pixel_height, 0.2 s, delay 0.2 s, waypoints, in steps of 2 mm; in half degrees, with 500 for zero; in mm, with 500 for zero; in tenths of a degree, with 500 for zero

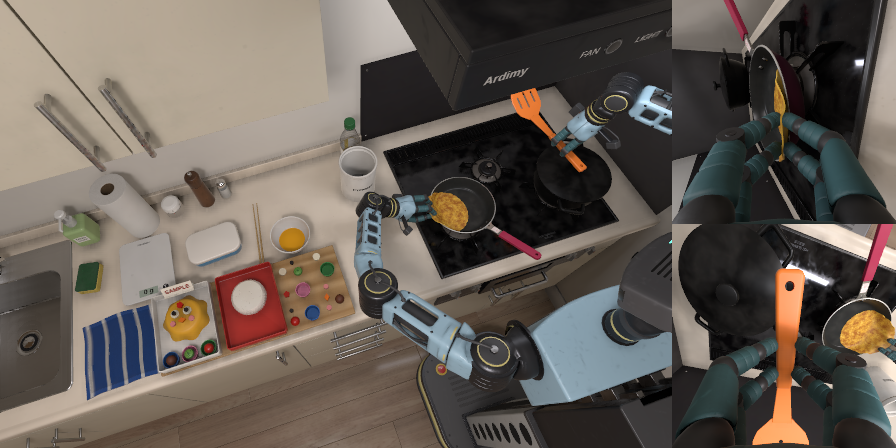R 580 911 685, -9 99 13, -83 0 -56, 15, tips 18 -13 130, 19 18 131, -19 15 131, -19 -14 131. L 235 1118 604, 86 47 19, -46 88 -10, 0, tips 19 4 132, 19 -9 133, -19 -8 132, -19 6 131. Base. Camera 2061, -5 89 45, 100 5 0

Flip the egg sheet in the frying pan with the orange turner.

R563144575501500500486t500527484i501458471m501457468r501540472 L428209472500500500513t500511499i500493498m500492499r500510500 B500500500
